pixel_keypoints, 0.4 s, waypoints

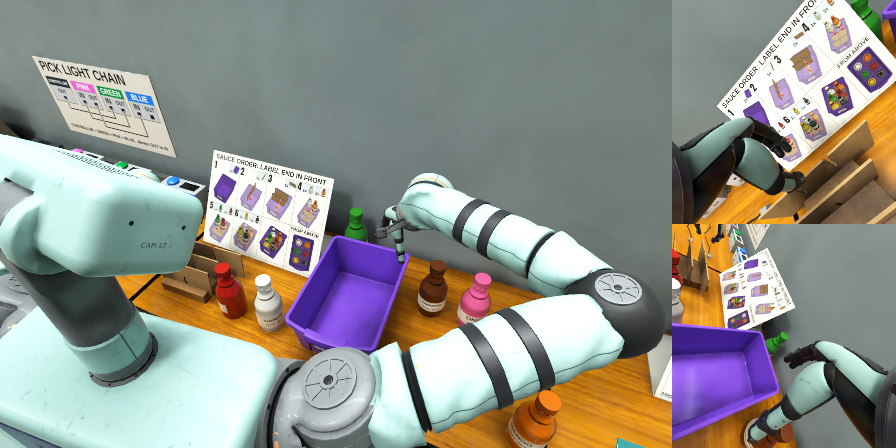R 120 39 803, 3 76 65, -22 -63 75, 81, tips 13 -10 103, 18 89 104, 3 90 105. L -382 2 1027, 3 76 64, -36 61 -70, 30, tips 13 -19 104, 18 -60 105, 4 -62 105. Base. Camera 854, -3 -76 -65

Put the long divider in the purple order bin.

R560457500t500500500i500500500m500500500 L348469562356526562364512554t500500500i500500500m500501500 B500500500
